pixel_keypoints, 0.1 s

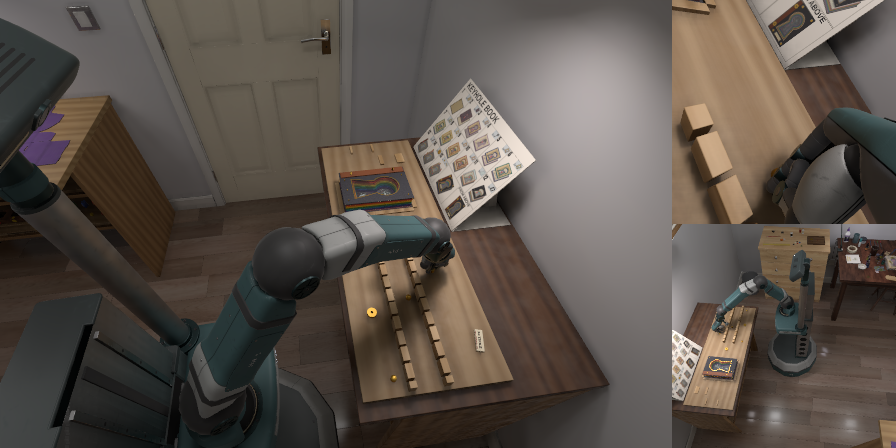R 254 126 897, -15 71 69, 82 -30 48, 0, tips 21 44 80, 17 47 124, 6 44 75. Base. Camera 811, -2 -63 -77

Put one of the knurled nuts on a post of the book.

R611521505592567505597563504t501501500i499501501m500500500 B500500500
